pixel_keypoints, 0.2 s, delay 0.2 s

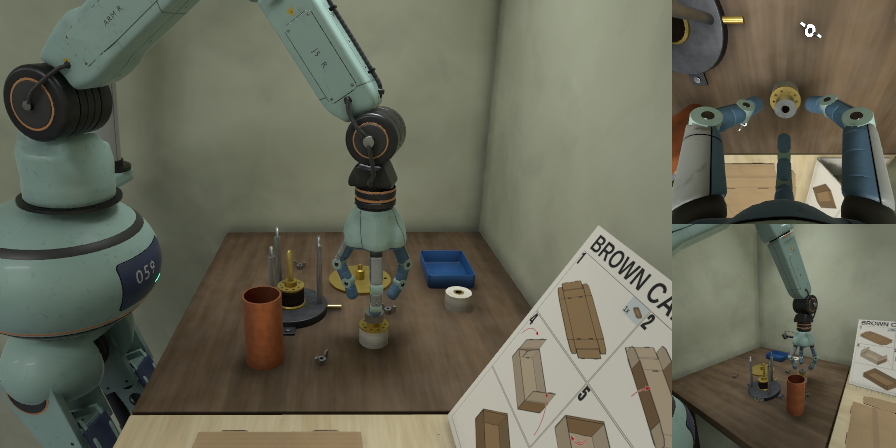R 58 112 826, 1 94 35, 86 17 -47, 55, tips 0 -35 147, 31 18 147, -31 18 147. Camera 1274, 0 -94 -35

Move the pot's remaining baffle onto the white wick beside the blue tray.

R537487495514587496560605494t500498500i501500501m499500500
